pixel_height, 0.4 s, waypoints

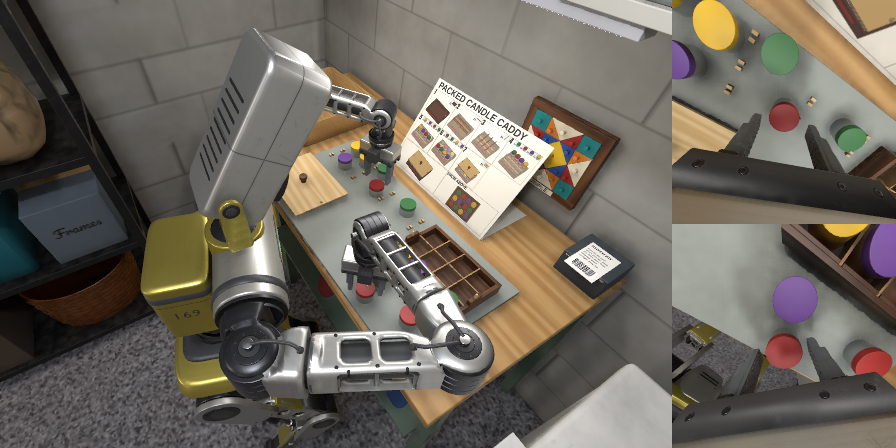R 67 764 487, 0 100 0, 97 0 -23, 62. L 121 733 858, 1 100 0, 79 0 -62, 62. Base. Camera 818, 0 74 67, 100 1 0

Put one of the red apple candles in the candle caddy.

R365285058500500500474 B500500500
